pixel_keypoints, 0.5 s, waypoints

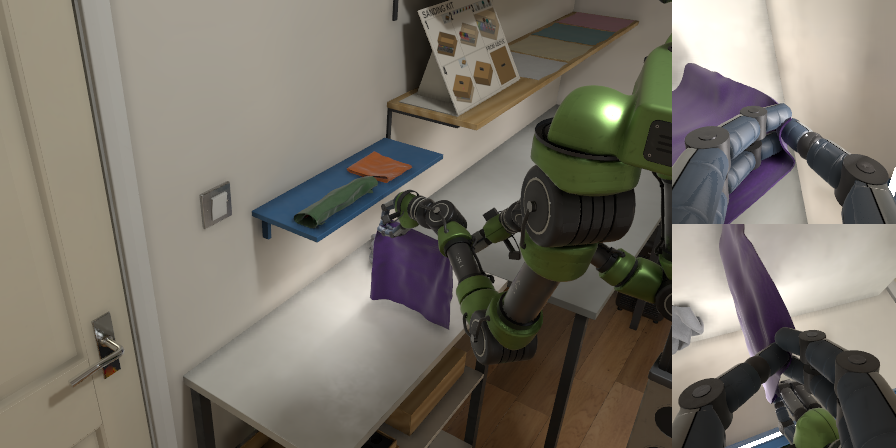R 294 68 1591, -71 51 48, -44 20 -87, 0, tips 0 -5 146, 12 3 148, -12 4 148. L 125 3 1692, -43 33 84, -38 -91 17, 0, tips 0 5 146, 12 -3 147, -12 -6 148. Camera 1093, 1 -87 -50

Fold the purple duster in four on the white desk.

R646545476606580479604584478t500513494i500489495m500490495 L552514478528534479532545479t500486494i500511495m500511495
